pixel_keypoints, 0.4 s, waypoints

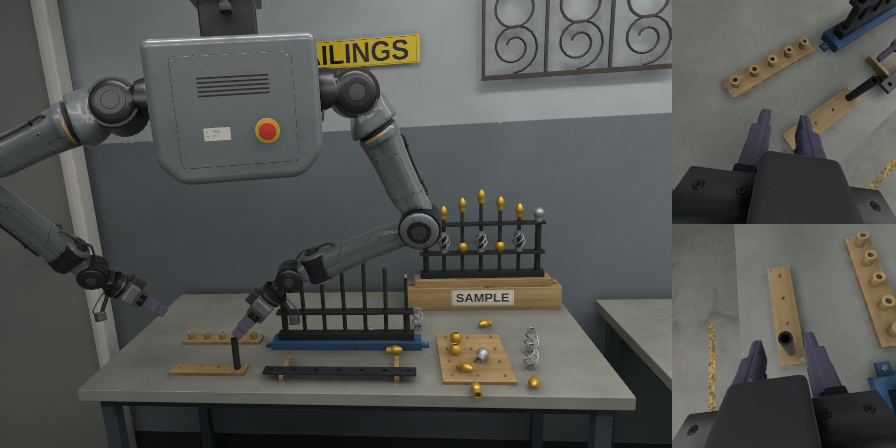R -255 282 1363, -66 71 26, 12 -24 96, 43. L -490 235 1405, 60 54 59, 62 15 -77, 29. Base. Camera 1468, -6 -97 -24

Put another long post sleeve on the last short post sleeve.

R429637511397688511404672511 L287595501327628501321621501 B500500500
